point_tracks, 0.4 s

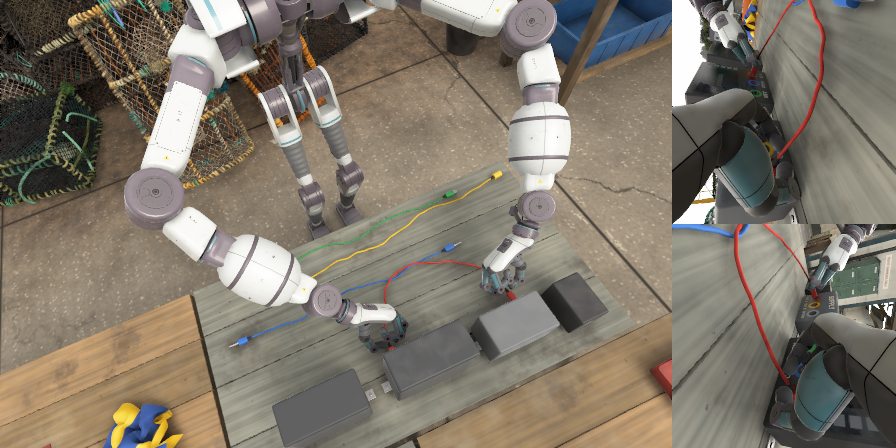R 147 327 1074, 37 87 32, 91 -41 6, 9, tips 25 38 133, 27 79 136, 8 55 84. L 475 189 1110, 31 90 31, 92 -36 13, 8, tips 26 -37 133, 27 -78 135, 9 -54 81. Base. Camera 1149, -12 -48 -87
0: (374.5, 308.8, 1.036)
1: (384.7, 347.0, 1.074)
2: (394.3, 342.5, 1.075)
3: (0.025, 0.038, 0.133)
4: (0.027, 0.079, 0.136)
5: (0.008, 0.055, 0.084)
10: (498.2, 253.1, 1.072)
11: (510.4, 288.9, 1.112)
12: (501.5, 292.8, 1.108)
13: (0.026, -0.037, 0.133)
14: (0.027, -0.078, 0.135)
15: (0.009, -0.054, 0.081)
base: (0.000, 0.000, 0.000)

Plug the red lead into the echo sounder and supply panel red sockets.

0: (374.7, 309.2, 1.036)
1: (385.0, 347.3, 1.073)
2: (394.5, 342.8, 1.075)
4: (0.027, 0.079, 0.135)
5: (0.008, 0.055, 0.091)
10: (498.3, 253.4, 1.072)
11: (510.3, 289.2, 1.111)
12: (501.8, 293.0, 1.108)
13: (0.024, -0.038, 0.133)
14: (0.026, -0.078, 0.135)
15: (0.009, -0.054, 0.093)
